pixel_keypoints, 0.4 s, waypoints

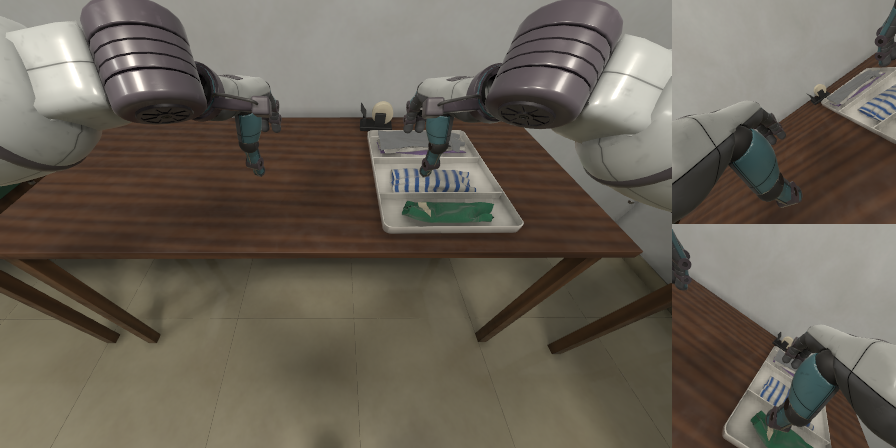R 161 -151 495, -4 44 90, -10 -90 43, 87, tips 21 4 153, 30 112 154, 6 112 155. L -136 -152 493, 3 44 90, -11 89 -43, 87, tips 21 -4 154, 30 -112 155, 6 -112 155. Base. Head 0 49. Camera 1322, 0 -66 -75

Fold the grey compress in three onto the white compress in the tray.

R608297497589418494575350500t500498500i500501500m500501500 L404295501419416495434350503t500501500i499499500m500499500 B500500500 E500500
